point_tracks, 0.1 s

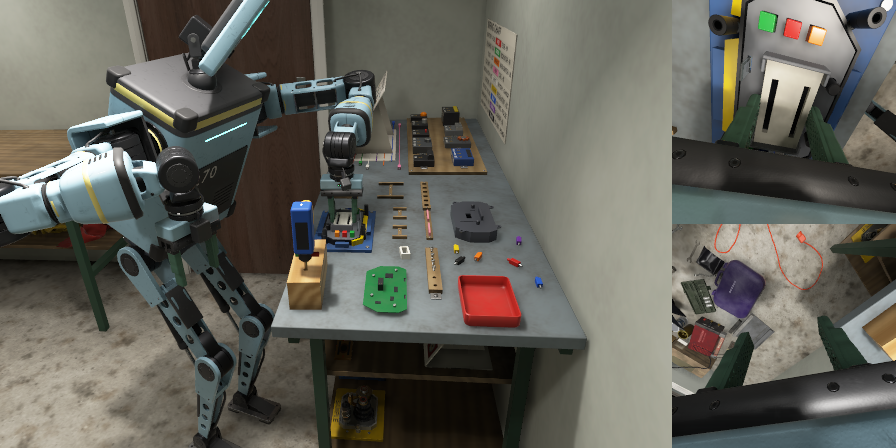R -269 90 983, 5 89 45, 59 -39 71, 70. L 21 -18 1397, 5 90 44, -99 -1 12, 49. Base. Camera 650, -4 -89 -44
0: (185.7, 213.5, 0.930)
1: (178.2, 279.8, 0.951)
2: (214.4, 258.9, 1.015)
10: (340.7, 176.0, 1.344)
11: (330.2, 216.5, 1.401)
12: (354.9, 216.7, 1.393)
base: (0.000, 0.000, 0.000)

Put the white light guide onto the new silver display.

0: (185.7, 213.2, 0.930)
1: (178.2, 279.5, 0.951)
2: (214.4, 258.7, 1.015)
10: (340.6, 176.1, 1.344)
11: (328.5, 216.6, 1.402)
12: (356.7, 216.7, 1.392)
